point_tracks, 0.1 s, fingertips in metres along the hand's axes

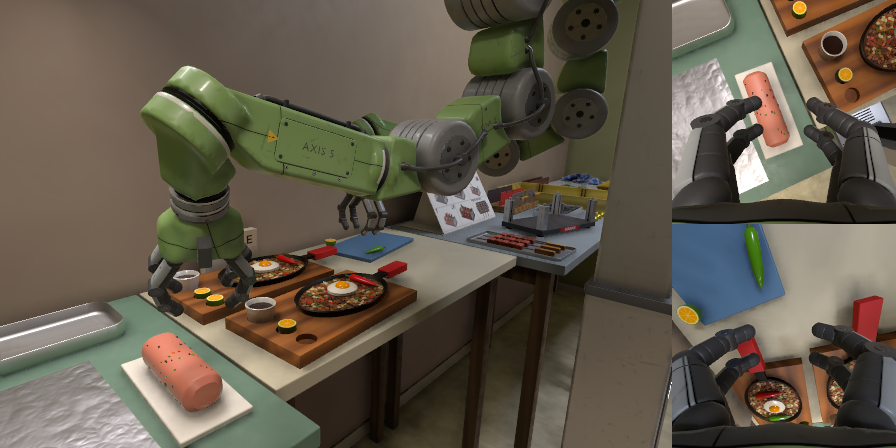R 63 16 1086, -7 98 19, 59 19 -79, 59, tips 18 -37 138, 18 37 138, -18 37 138, -18 -37 138. L -174 90 545, -19 73 66, 93 -7 35, 49, tips 18 33 147, 18 -33 147, -18 -33 147, -18 33 146. Base. Camera 365, 1 -97 -23
0: (362.9, 183.4, 1.063)
1: (349.9, 226.2, 1.117)
2: (368.9, 232.3, 1.055)
3 thumb: (0.018, -0.037, 0.138)
4 index: (0.018, 0.037, 0.138)
5 middle: (-0.018, 0.037, 0.138)
6 ring: (-0.018, -0.037, 0.138)
10: (200.3, 224.9, 0.466)
11: (229.3, 287.9, 0.557)
12: (174.1, 294.8, 0.532)
13 thumb: (0.018, 0.033, 0.147)
14 index: (0.018, -0.033, 0.147)
15 middle: (-0.018, -0.033, 0.147)
16 ring: (-0.018, 0.033, 0.146)
base: (0.000, 0.000, 0.000)

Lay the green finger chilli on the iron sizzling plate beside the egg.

0: (370.4, 183.6, 1.107)
1: (358.8, 224.7, 1.163)
2: (378.8, 230.2, 1.104)
3 thumb: (0.018, -0.038, 0.139)
10: (200.2, 224.8, 0.466)
11: (229.2, 288.0, 0.557)
12: (173.9, 294.8, 0.532)
13 thumb: (0.018, 0.032, 0.147)
15 middle: (-0.018, -0.033, 0.146)
16 ring: (-0.018, 0.033, 0.147)
